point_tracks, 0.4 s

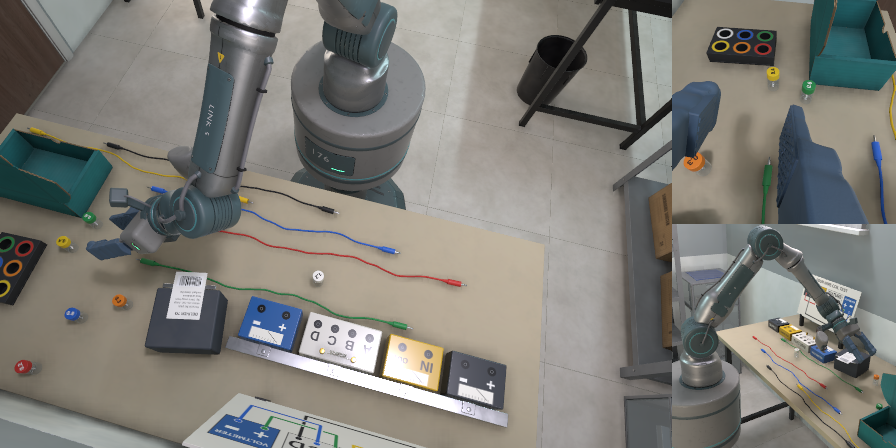R -391 1 725, -82 9 57, 31 -75 58, 49. Base. Camera 830, 4 -42 -91
0: (155.3, 216.9, 0.657)
1: (105.3, 238.5, 0.705)
2: (129.3, 209.6, 0.745)
base: (0.000, 0.000, 0.000)

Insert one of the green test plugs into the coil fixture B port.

0: (170.7, 221.7, 0.720)
1: (120.7, 245.8, 0.756)
2: (129.5, 220.0, 0.783)
